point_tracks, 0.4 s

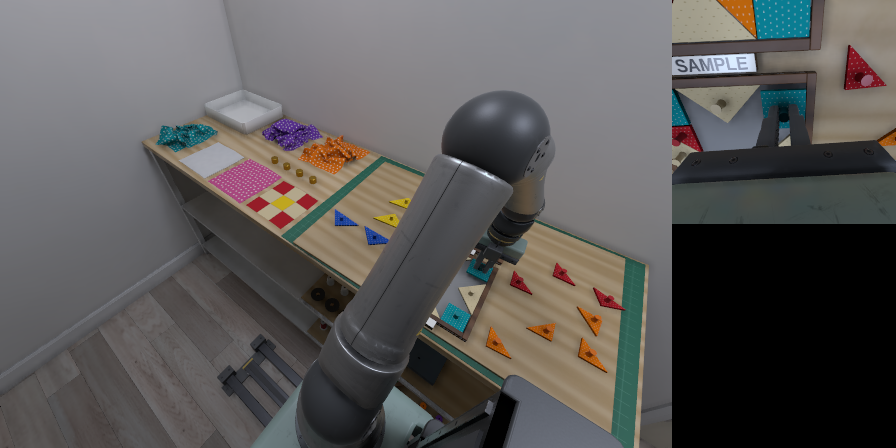R 386 112 747, 0 69 72, 82 41 -40, 12. Base. Camera 1486, 0 -69 -72
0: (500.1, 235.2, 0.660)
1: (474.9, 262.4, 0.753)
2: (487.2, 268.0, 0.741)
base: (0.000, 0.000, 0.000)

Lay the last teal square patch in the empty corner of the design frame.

0: (499.2, 236.4, 0.666)
1: (476.5, 264.3, 0.756)
2: (484.2, 267.8, 0.748)
